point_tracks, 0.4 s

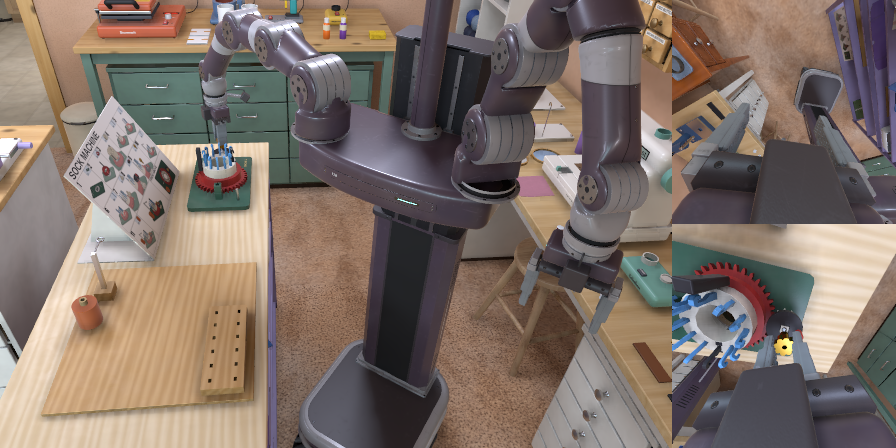R -363 -269 1637, -3 78 62, -47 -56 68, 25. L 342 129 796, -3 79 62, -85 -35 40, 94. Base. Camera 1738, 3 -79 -62
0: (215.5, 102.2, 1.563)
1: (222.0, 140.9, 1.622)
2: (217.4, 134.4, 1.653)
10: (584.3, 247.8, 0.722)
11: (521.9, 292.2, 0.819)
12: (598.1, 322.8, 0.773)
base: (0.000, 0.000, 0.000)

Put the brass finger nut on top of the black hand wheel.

0: (216.3, 105.6, 1.570)
1: (222.2, 143.2, 1.632)
2: (218.7, 138.2, 1.656)
10: (584.5, 247.9, 0.721)
11: (522.0, 292.3, 0.819)
12: (598.2, 323.0, 0.773)
